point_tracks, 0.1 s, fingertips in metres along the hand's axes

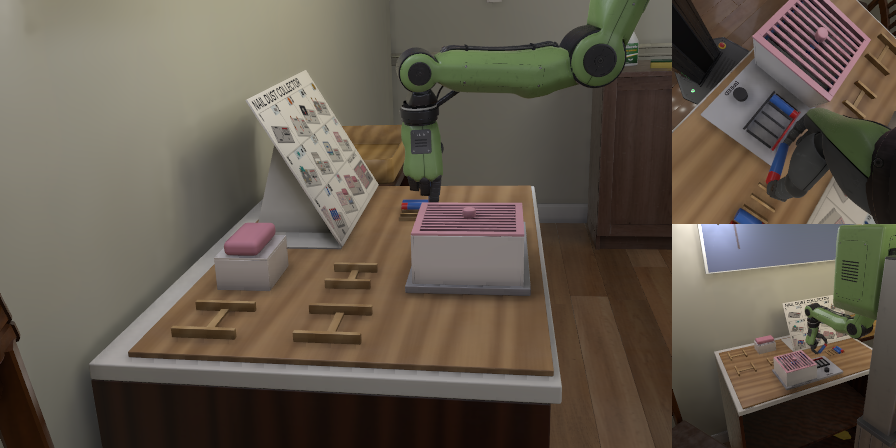R 172 -62 1394, 15 53 83, -6 85 -53, 39, tips 15 10 124, 15 84 125, 6 45 63, -10 43 55. Base. Camera 1238, -6 -95 -30
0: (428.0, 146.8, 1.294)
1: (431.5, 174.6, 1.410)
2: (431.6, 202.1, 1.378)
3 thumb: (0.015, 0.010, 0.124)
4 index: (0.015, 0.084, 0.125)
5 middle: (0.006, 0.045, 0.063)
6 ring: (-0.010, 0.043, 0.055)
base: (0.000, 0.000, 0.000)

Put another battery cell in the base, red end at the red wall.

0: (434.1, 146.8, 1.283)
1: (431.3, 180.2, 1.395)
2: (437.4, 199.8, 1.370)
3 thumb: (0.016, 0.021, 0.123)
4 index: (0.016, 0.072, 0.125)
5 middle: (0.006, 0.045, 0.062)
